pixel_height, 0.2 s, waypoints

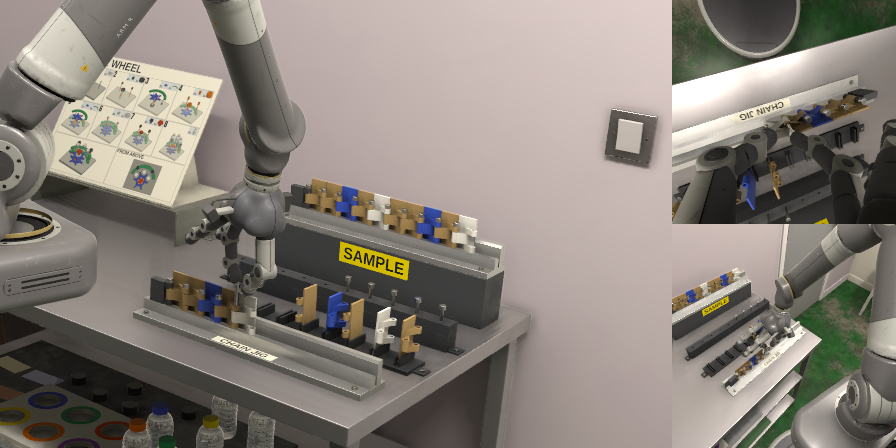R -108 643 1768, -13 98 17, -60 -22 77, 16, tips 0 -21 176, 30 124 158, 0 18 176, -30 124 158. Base. Camera 775, 2 29 96, 100 -8 0

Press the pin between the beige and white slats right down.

R240286115499500500503t500500501i500500500m500502502r500500500 B500500500
